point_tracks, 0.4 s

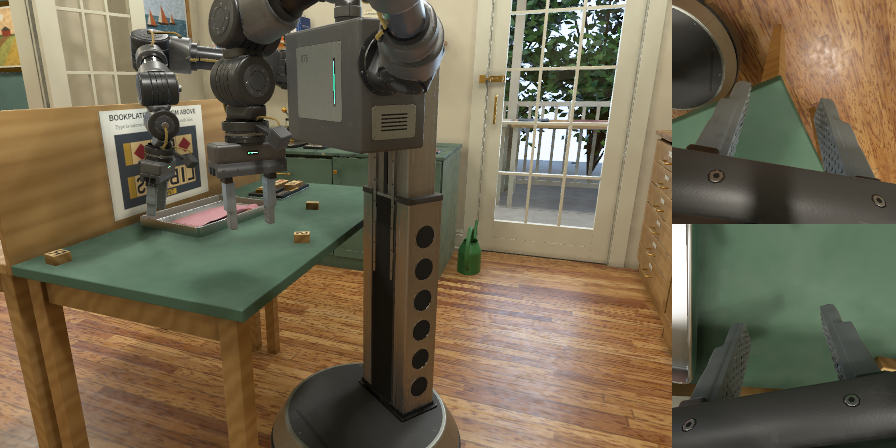R -446 -42 1185, -16 95 28, -1 28 -96, 55. L -134 -9 756, 1 96 28, -86 15 -49, 51. Base. Camera 384, -1 -96 -28
0: (158.3, 158.8, 1.152)
1: (160.9, 202.7, 1.221)
2: (149.6, 210.1, 1.149)
10: (245.4, 141.0, 0.723)
11: (228.7, 220.7, 0.739)
12: (270.9, 214.2, 0.773)
base: (0.000, 0.000, 0.000)

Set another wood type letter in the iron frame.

10: (245.4, 141.0, 0.723)
11: (228.6, 220.6, 0.739)
12: (270.9, 214.1, 0.773)
base: (0.000, 0.000, 0.015)
